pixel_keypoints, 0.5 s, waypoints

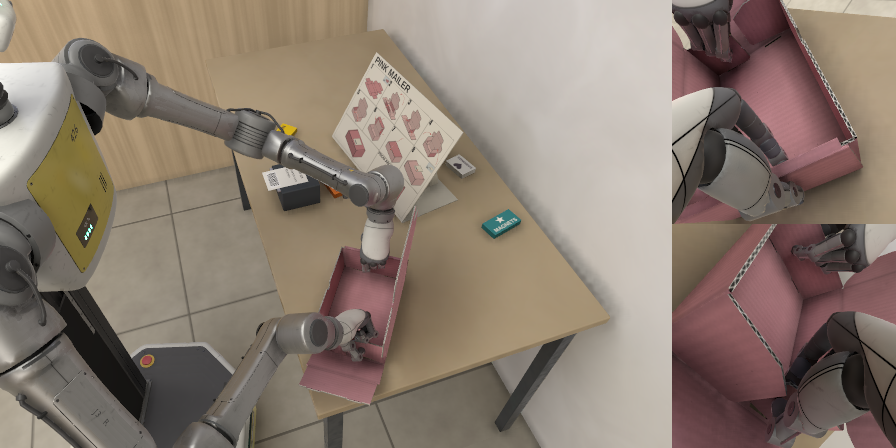R 64 278 1150, 44 72 53, 43 -69 58, 0, tips 18 42 122, 20 55 123, 7 50 66, -11 47 60. L 82 100 1299, 2 49 87, 12 -87 48, 0, tips 16 -37 135, 19 -56 131, 8 -48 61, -11 -47 58. Base. Camera 1884, 0 -66 -75

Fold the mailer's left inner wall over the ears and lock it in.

R505635502526691502529680502t504529484i506476481m500499502r500500500 L532538515530559516529569517t500501500i500499500m500500501r500500500 B500500500
